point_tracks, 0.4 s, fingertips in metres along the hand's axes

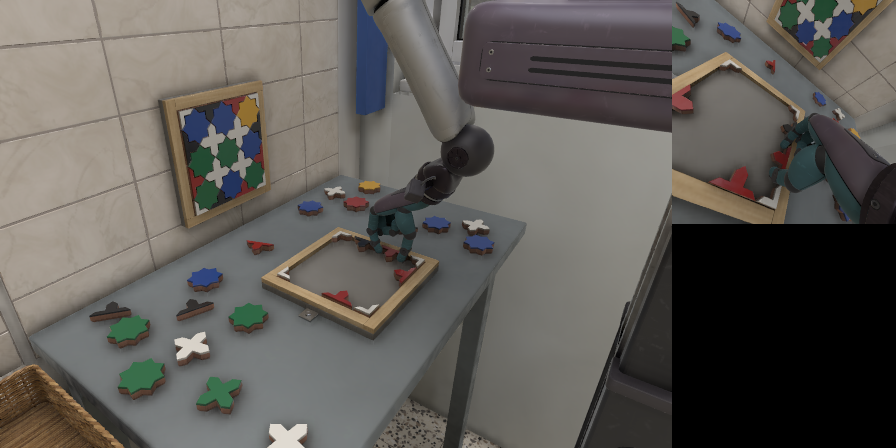R 97 48 806, 0 89 46, -78 -28 55, 20, tips 16 22 125, 16 70 126, 7 44 65, -10 41 58, -22 40 53. Base. Camera 449, -1 -89 -47
0: (392.2, 188.5, 0.751)
1: (398.1, 253.0, 0.795)
2: (379.4, 246.0, 0.817)
3 thumb: (0.016, 0.022, 0.125)
4 index: (0.016, 0.070, 0.126)
5 middle: (0.007, 0.044, 0.065)
6 ring: (-0.010, 0.041, 0.058)
7 little: (-0.022, 0.040, 0.053)
base: (0.000, 0.000, 0.000)

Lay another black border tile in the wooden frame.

0: (393.3, 174.6, 0.743)
1: (399.0, 240.3, 0.788)
2: (380.6, 233.9, 0.809)
3 thumb: (0.016, 0.023, 0.125)
4 index: (0.015, 0.072, 0.125)
5 middle: (0.007, 0.044, 0.073)
6 ring: (-0.010, 0.041, 0.063)
7 little: (-0.021, 0.039, 0.059)
